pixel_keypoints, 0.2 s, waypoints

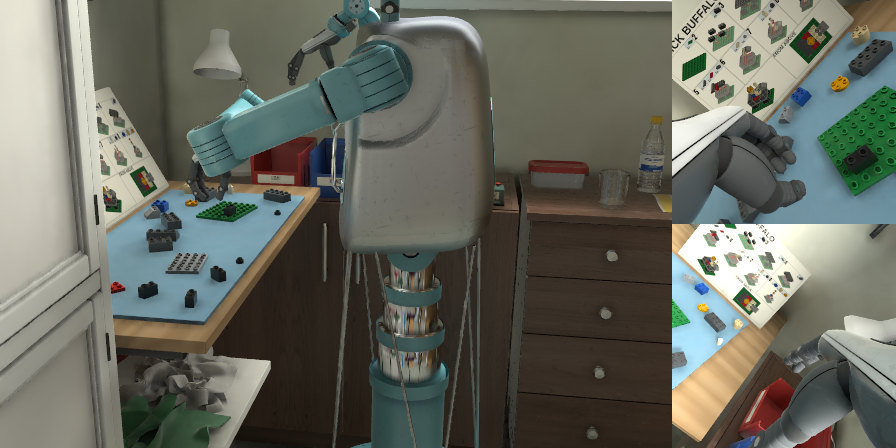R -55 -369 2125, 0 96 29, -99 -5 16, 96, tips 15 -12 123, 21 106 124, 4 106 125. L -277 -67 1833, -1 96 29, 96 9 -28, 20, tips 15 -29 124, 22 -64 125, 5 -64 125. Base. Camera 557, 0 -96 -29

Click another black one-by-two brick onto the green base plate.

R478216500 L365376463377459463357457464t500500500i500499500m500499500 B500500500
